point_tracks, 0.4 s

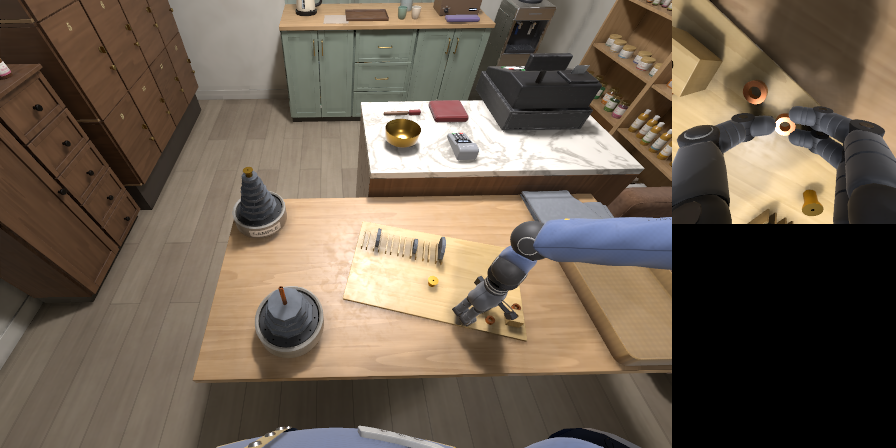R 425 280 955, 0 64 77, -92 31 -25, 15, tips 0 -21 159, 15 15 160, -15 17 160. Base. Head 0 50. Camera 1727, -1 -64 -77
0: (486.2, 295.4, 0.863)
1: (476.2, 310.9, 0.959)
2: (467.2, 315.2, 0.950)
3: (0.000, -0.021, 0.159)
4: (0.015, 0.015, 0.160)
5: (-0.015, 0.017, 0.160)
base: (0.000, 0.000, 0.000)
head: (0.001, 0.872)

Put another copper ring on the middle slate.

0: (486.1, 295.4, 0.863)
1: (474.3, 311.8, 0.958)
2: (469.1, 314.3, 0.953)
3: (0.000, -0.017, 0.157)
4: (0.015, 0.013, 0.159)
5: (-0.015, 0.013, 0.158)
